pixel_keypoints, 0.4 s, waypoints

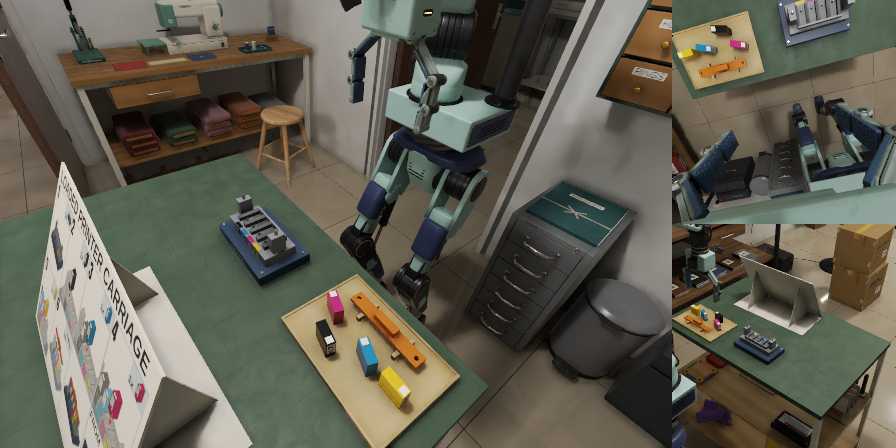R 83 -181 548, -4 76 65, -62 -53 58, 138. Base. Camera 530, 4 -76 -65

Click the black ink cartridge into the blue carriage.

R560217498585364499518316499 B531517500
